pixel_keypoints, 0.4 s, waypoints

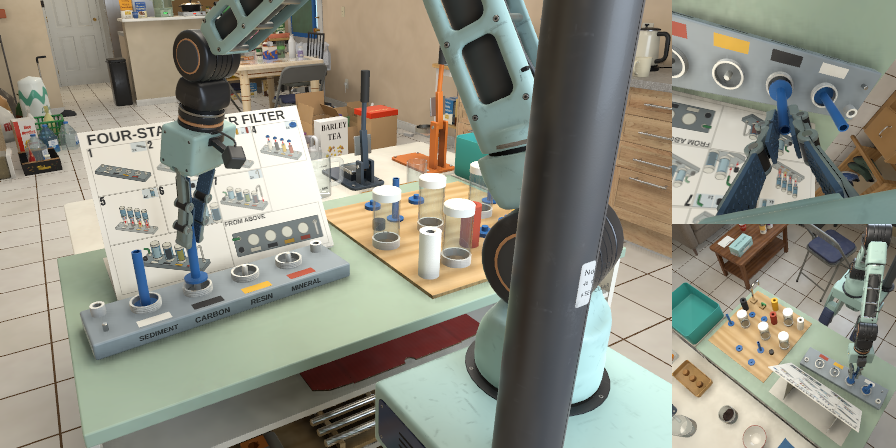R -230 12 861, -21 85 48, -46 35 -82, 14. Base. Camera 483, -2 -92 -39

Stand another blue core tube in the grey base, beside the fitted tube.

R363425509362521505350530511 B500500500
